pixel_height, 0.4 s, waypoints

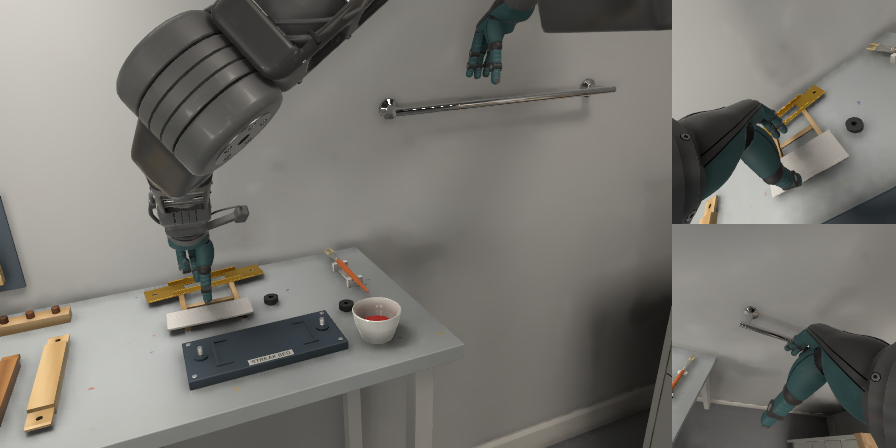R 268 82 978, -13 99 1, -9 -3 100, 96, tips 15 -12 123, 21 106 124, 4 106 125, -13 107 122. L -253 405 814, -1 100 3, 34 3 -94, 67, tips 15 -6 125, 23 -88 125, 6 -88 125, -10 -40 66. Camera 477, -2 35 94, 100 5 0

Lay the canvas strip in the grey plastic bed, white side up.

R483073394 L207311019498500501501t500500500i500500500m500499500r500500500
